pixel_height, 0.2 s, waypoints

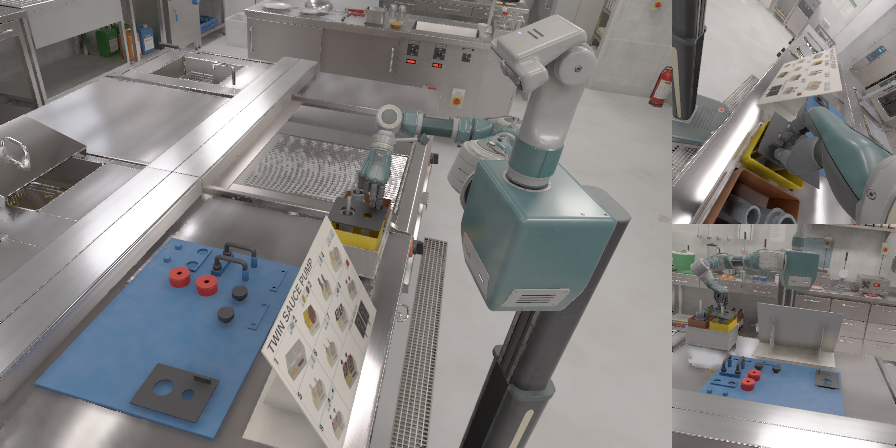R 164 695 1128, -4 100 -4, -24 -5 -97, 0, tips 16 40 123, 23 53 125, 7 53 125, -10 43 56, -22 42 51. Base. Camera 892, 5 57 82, 100 -8 0

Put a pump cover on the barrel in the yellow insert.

R375203194500500500500t508544470i493472484m497473480r500500500l500500500 B500500500
